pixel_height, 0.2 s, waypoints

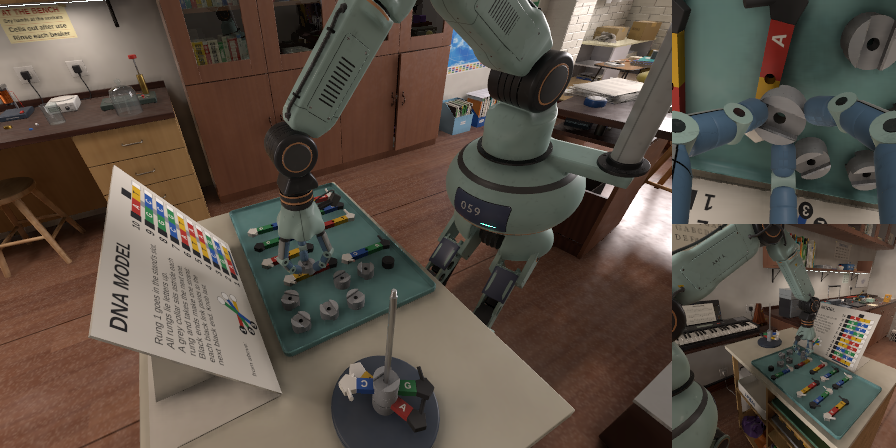R -86 464 492, -1 100 -1, 22 0 -97, 27, tips 0 -20 146, 20 12 146, -18 10 146. Base. Camera 520, -3 60 80, 100 5 0

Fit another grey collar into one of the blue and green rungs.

R294247058501530499495t500501499i498498499m502499499 B500500500
